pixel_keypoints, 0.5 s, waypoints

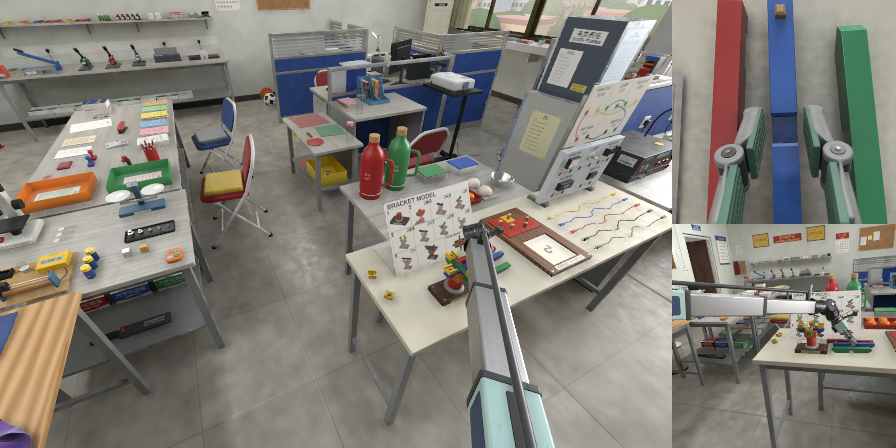R 619 139 1237, 53 46 71, 45 56 -70, 28. Base. Camera 926, 0 -78 -63

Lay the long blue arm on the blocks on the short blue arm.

R641535506645549499648554515 B500500500
